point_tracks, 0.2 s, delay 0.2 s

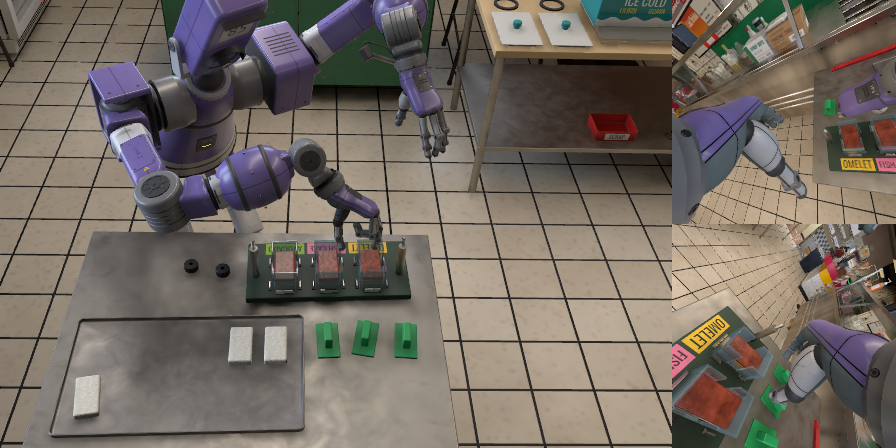R 47 42 1465, 0 92 39, 100 -2 5, 35, tips 14 13 124, 15 81 125, 6 44 74, -10 41 66. L 162 -181 1455, -3 71 70, -50 -62 61, 96, tips 15 12 123, 21 -106 124, 4 -106 125, -13 -107 122. Base. Camera 2019, 3 -71 -70
0: (358.4, 188.8, 1.418)
1: (344.5, 243.4, 1.464)
2: (370.8, 242.7, 1.467)
3: (0.014, 0.013, 0.124)
4: (0.015, 0.081, 0.125)
5: (0.006, 0.044, 0.074)
6: (-0.010, 0.041, 0.066)
10: (420.0, 85.9, 1.372)
11: (398.0, 120.5, 1.491)
12: (429.8, 150.9, 1.420)
13: (0.015, 0.012, 0.123)
14: (0.021, -0.106, 0.124)
15: (0.004, -0.106, 0.125)
16: (-0.013, -0.107, 0.122)
base: (0.000, 0.000, 0.000)

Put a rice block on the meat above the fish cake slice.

0: (323.3, 221.5, 1.387)
1: (310.1, 276.2, 1.432)
2: (336.9, 275.5, 1.435)
3: (0.015, 0.012, 0.124)
4: (0.015, 0.080, 0.125)
5: (0.006, 0.043, 0.073)
6: (-0.010, 0.041, 0.065)
10: (419.8, 86.3, 1.372)
11: (398.0, 120.8, 1.491)
12: (429.7, 151.2, 1.420)
